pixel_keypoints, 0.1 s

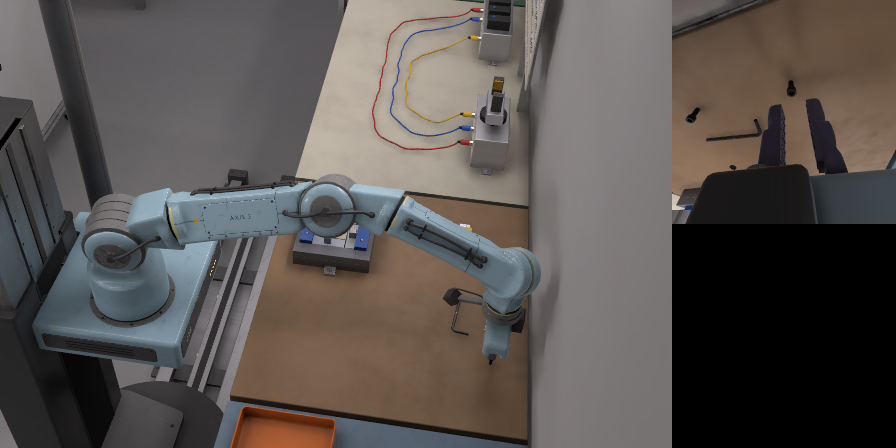R 292 220 1578, -2 71 70, -22 68 -70, 20. Base. Camera 2163, 2 -71 -70

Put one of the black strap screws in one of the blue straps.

R665618505656668504655693504 B500500500
